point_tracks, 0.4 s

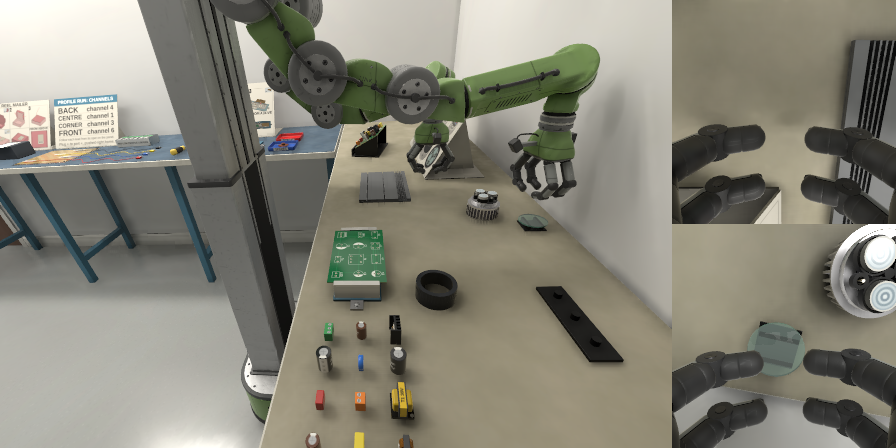R 458 -68 697, 7 86 51, -16 -49 85, 24, tips 18 -20 130, 18 20 130, -18 20 131, -18 -19 131. L 281 -158 921, 8 86 51, -99 1 14, 24, tips 18 20 130, 18 -20 131, -18 -20 131, -18 20 131. Base. Camera 413, -8 -86 -51
0: (549.3, 141.4, 0.636)
1: (541.3, 197.3, 0.678)
2: (527.5, 189.5, 0.716)
3: (0.018, -0.020, 0.130)
4: (0.018, 0.020, 0.130)
5: (-0.018, 0.020, 0.131)
6: (-0.018, -0.019, 0.131)
10: (430.8, 130.9, 0.860)
11: (420.2, 171.2, 0.924)
12: (435.1, 170.7, 0.918)
13: (0.018, 0.020, 0.130)
14: (0.018, -0.020, 0.131)
15: (-0.018, -0.020, 0.131)
16: (-0.018, 0.020, 0.131)
base: (0.000, 0.000, 0.000)

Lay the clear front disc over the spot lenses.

0: (554.0, 141.2, 0.629)
1: (545.8, 197.8, 0.671)
2: (532.5, 189.7, 0.709)
5: (-0.018, 0.020, 0.130)
6: (-0.018, -0.019, 0.130)
10: (430.4, 130.7, 0.860)
11: (419.8, 171.0, 0.924)
12: (434.7, 170.5, 0.918)
13: (0.018, 0.021, 0.130)
